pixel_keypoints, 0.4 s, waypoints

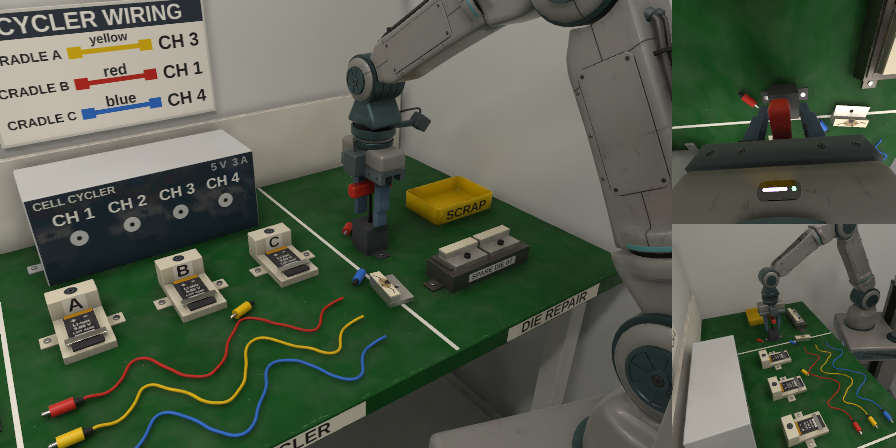R 57 -20 920, -1 88 47, 53 40 -75, 44. Camera 489, -2 -88 -47

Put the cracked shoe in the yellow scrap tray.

R537355485
